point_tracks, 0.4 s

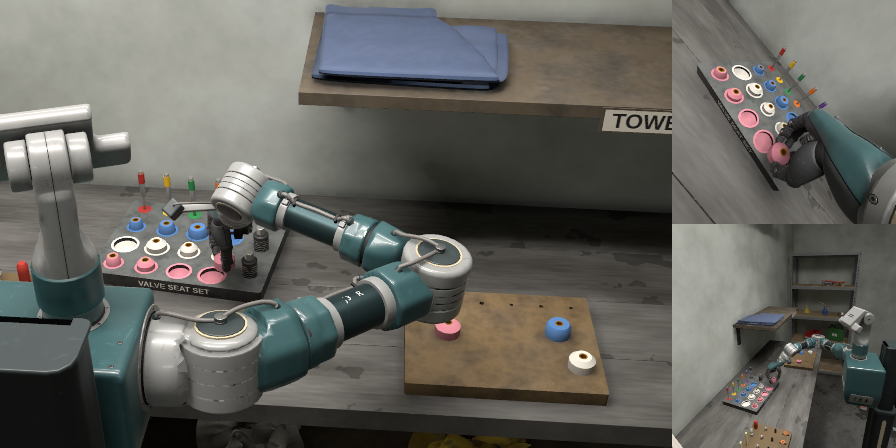R -189 55 1649, -2 81 58, -27 -57 78, 29, tips 15 24 124, 24 67 125, 6 68 125, -10 43 56, -22 42 51. Base. Camera 1058, 2 -83 -56
0: (219.9, 196.4, 1.580)
1: (225.6, 264.0, 1.630)
2: (220.4, 247.0, 1.668)
3: (0.015, 0.024, 0.124)
4: (0.024, 0.067, 0.125)
5: (0.006, 0.068, 0.125)
6: (-0.010, 0.043, 0.056)
7: (-0.022, 0.042, 0.051)
base: (0.000, 0.000, 0.000)

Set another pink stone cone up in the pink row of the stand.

0: (175.2, 192.4, 1.615)
1: (182.0, 256.0, 1.672)
2: (176.6, 244.8, 1.697)
3: (0.016, 0.040, 0.120)
4: (0.023, 0.058, 0.123)
5: (0.006, 0.062, 0.123)
7: (-0.021, 0.041, 0.052)
